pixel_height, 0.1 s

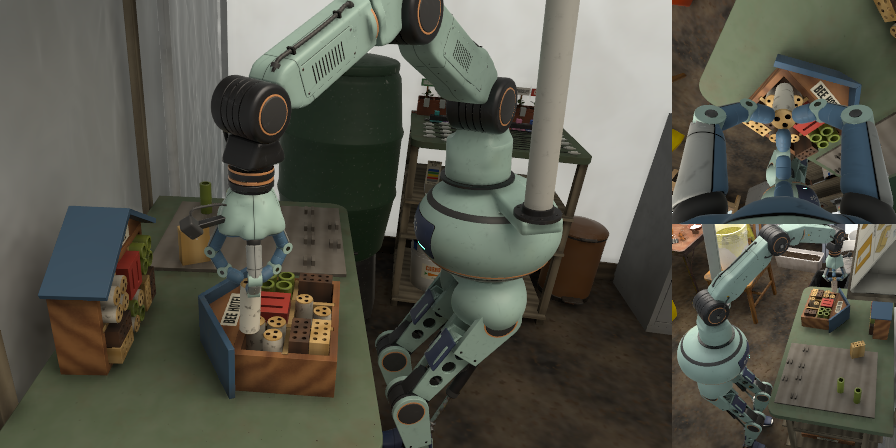R -94 405 643, 0 100 0, -23 0 97, 23, tips 0 -20 133, 17 9 133, -17 9 133. Base. Camera 581, 3 43 90, 100 -7 0

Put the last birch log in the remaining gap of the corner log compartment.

R249289167501501497485t500503498i494497496m506497496 B500500500
